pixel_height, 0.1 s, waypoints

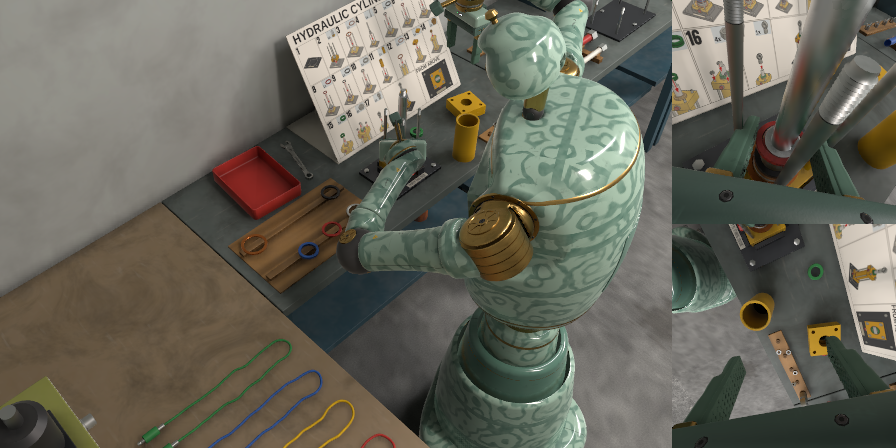R 276 973 1476, -1 100 0, -55 0 84, 80. L 124 1169 1366, 4 49 87, 100 0 -4, 48. Base. Camera 1271, -3 73 68, 100 4 0

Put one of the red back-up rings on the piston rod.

R462049298500500500500 L400147083500499500490 B500500500
